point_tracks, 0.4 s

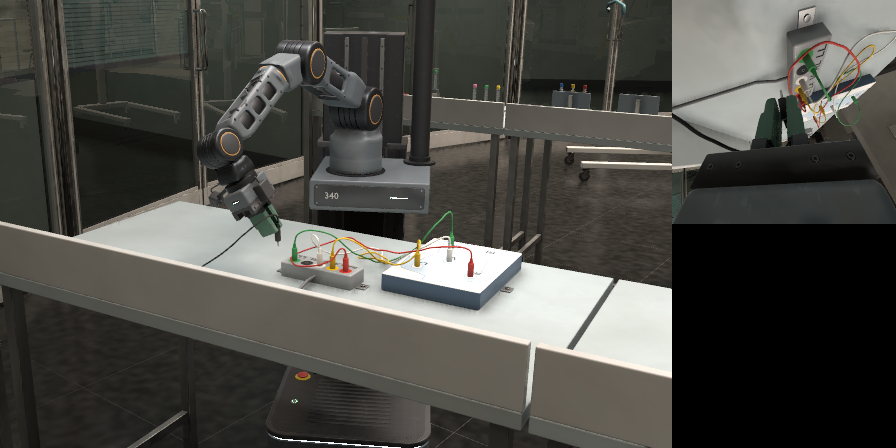R -134 6 1614, 50 82 27, 38 -49 78, 11. Base. Camera 598, 1 -96 -29
0: (237.5, 176.3, 1.581)
1: (265.7, 229.5, 1.602)
2: (272.4, 222.1, 1.626)
base: (0.000, 0.000, 0.000)

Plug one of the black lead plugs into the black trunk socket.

0: (263.6, 176.7, 1.570)
1: (291.4, 225.6, 1.619)
2: (288.4, 222.0, 1.637)
